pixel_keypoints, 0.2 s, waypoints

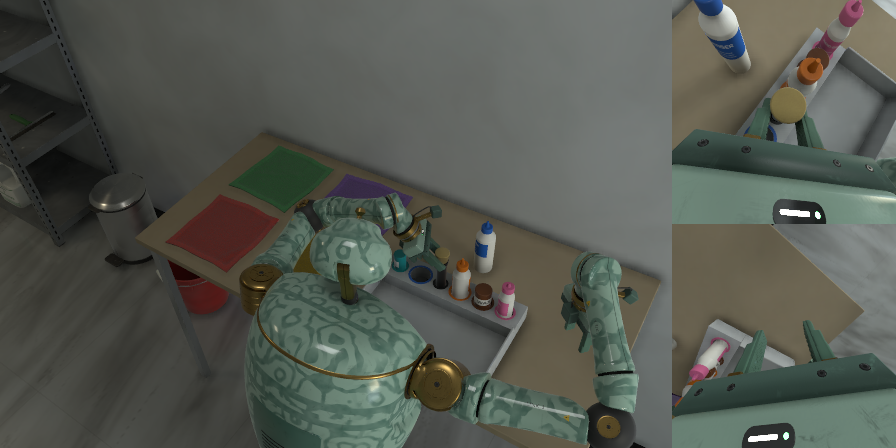R 529 246 1412, 8 71 70, 23 67 -71, 52. L 268 93 1653, 67 60 45, -17 71 -68, 32. Base. Camera 1379, -8 -71 -70

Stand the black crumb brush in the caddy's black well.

R748614500 L574512501602563503603543499 B500500500
